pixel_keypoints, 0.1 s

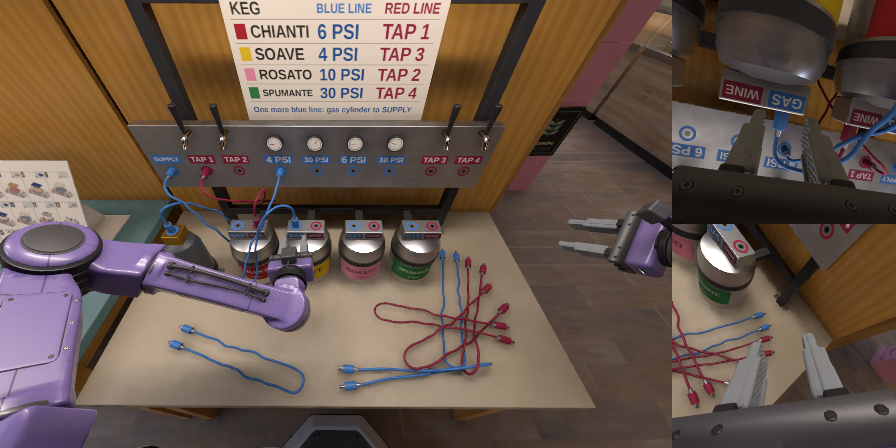R 477 24 515, -31 -9 95, 46 -89 7, 38. L -105 48 653, -7 -52 85, -100 10 -2, 38. Base. Head 1 48. Camera 739, 0 -67 -74

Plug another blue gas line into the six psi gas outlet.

R826531501 L458590457445557476467546482 B500500500
